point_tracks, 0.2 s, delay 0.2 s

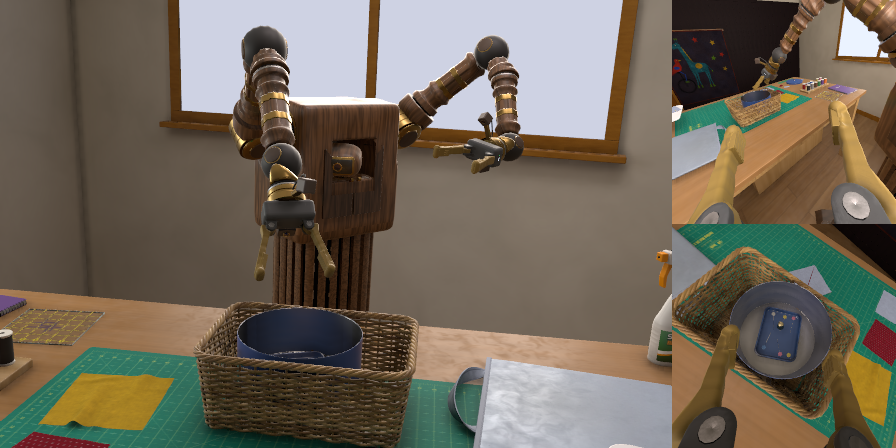R -67 75 1082, 14 88 -46, -97 3 -24, 100. L 280 -151 1536, -75 20 -63, -66 -37 66, 100. Camera 1414, 3 -97 -25
0: (286.1, 205.7, 1.137)
1: (329.6, 267.4, 1.096)
2: (257.2, 270.9, 1.067)
10: (486.7, 150.9, 1.612)
11: (436.0, 150.2, 1.576)
12: (476.1, 166.1, 1.497)

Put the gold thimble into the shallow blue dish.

0: (284.9, 200.8, 1.148)
1: (328.0, 261.3, 1.106)
2: (256.3, 264.6, 1.078)
10: (486.6, 150.9, 1.612)
11: (436.0, 150.2, 1.575)
12: (476.1, 166.1, 1.497)
